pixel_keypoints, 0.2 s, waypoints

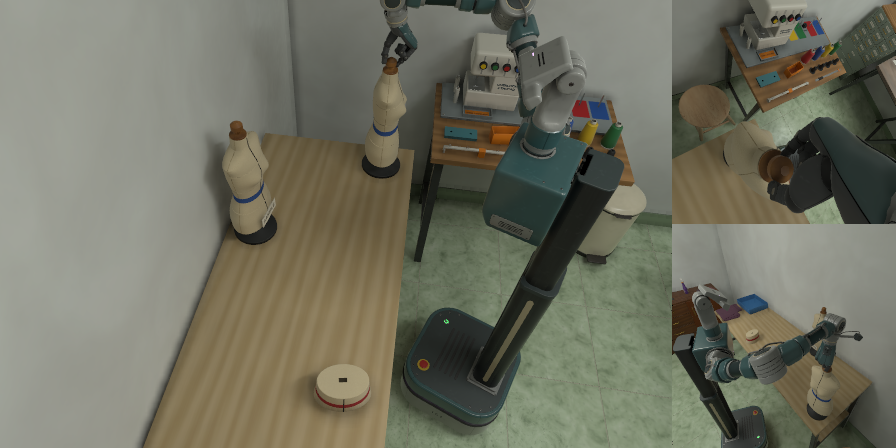R 170 -498 1535, -36 68 64, 88 2 47, 19, tips 15 24 124, 14 71 125, 7 45 63, -10 42 56, -22 41 51. Base. Camera 2113, 0 -63 -78

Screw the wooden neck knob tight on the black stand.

R569198507549256495559256505t499498500i500502500m500500501r500500500l501500501 B500500500
